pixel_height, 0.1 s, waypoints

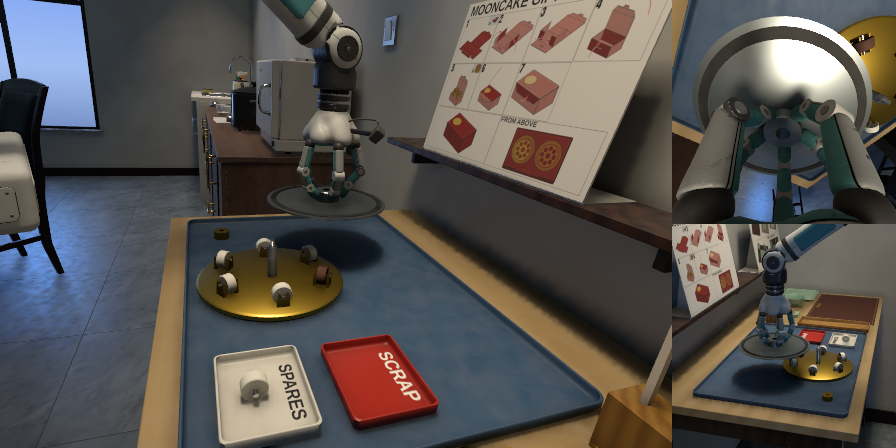R -2 204 756, 0 100 -1, -100 0 0, 42, tips 0 -28 146, 26 -9 146, 17 22 146, -18 25 146, -29 -10 146. Camera 342, 2 34 94, 100 -7 0

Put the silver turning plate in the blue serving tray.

R341188126501500498485t500516492i479507489m485481487r514481489l523508489
